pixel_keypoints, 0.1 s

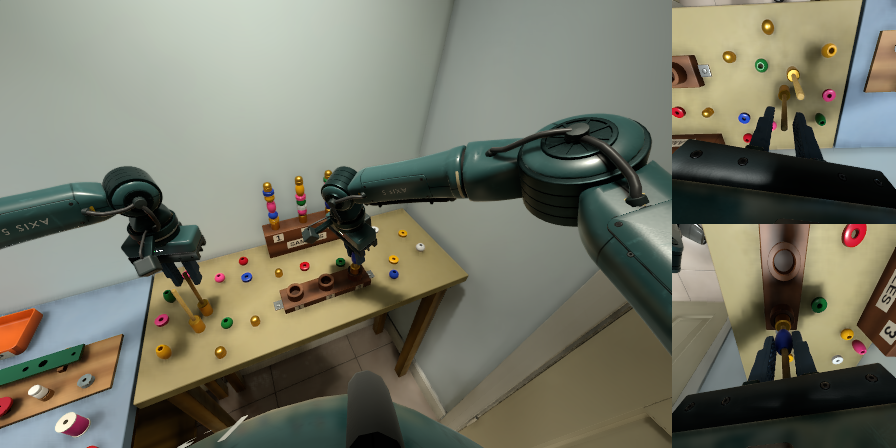R 47 75 605, 17 66 73, -60 -52 61, 22. L -300 109 514, 0 76 66, -99 8 -9, 26. Base. Camera 1328, 0 -76 -65

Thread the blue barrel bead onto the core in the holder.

R512497504524553507514541500 L325516502 B500500500
